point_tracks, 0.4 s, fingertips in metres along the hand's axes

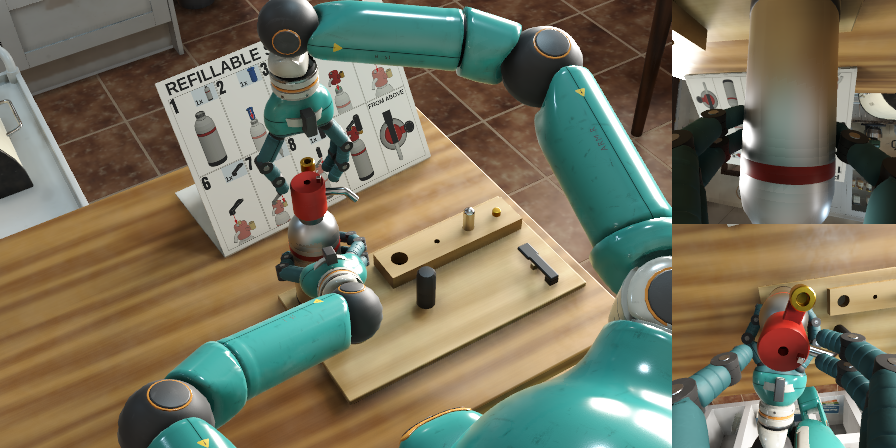R -40 -65 1212, 7 70 71, 91 -33 24, 54, tips 0 -36 146, 12 35 146, -12 35 147. L -25 40 1314, -20 -29 94, -96 23 -13, 64, tips 0 45 145, 12 -36 146, -12 -36 147. Base. Camera 1916, -6 -70 -71
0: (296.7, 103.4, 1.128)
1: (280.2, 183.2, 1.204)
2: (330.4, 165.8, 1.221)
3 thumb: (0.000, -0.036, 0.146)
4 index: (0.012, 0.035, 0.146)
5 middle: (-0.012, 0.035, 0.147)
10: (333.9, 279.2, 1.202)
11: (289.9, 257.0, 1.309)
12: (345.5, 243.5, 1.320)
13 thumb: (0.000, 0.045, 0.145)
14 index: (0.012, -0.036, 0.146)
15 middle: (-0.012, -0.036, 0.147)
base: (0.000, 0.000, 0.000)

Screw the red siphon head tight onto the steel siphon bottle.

0: (296.7, 110.6, 1.135)
1: (288.4, 186.6, 1.214)
2: (322.3, 174.8, 1.226)
3 thumb: (0.000, -0.023, 0.146)
4 index: (0.012, 0.022, 0.146)
5 middle: (-0.012, 0.022, 0.147)
10: (333.8, 279.0, 1.202)
11: (294.8, 255.6, 1.310)
12: (340.5, 244.5, 1.319)
13 thumb: (0.000, 0.008, 0.135)
14 index: (0.012, -0.004, 0.137)
15 middle: (-0.012, -0.005, 0.138)
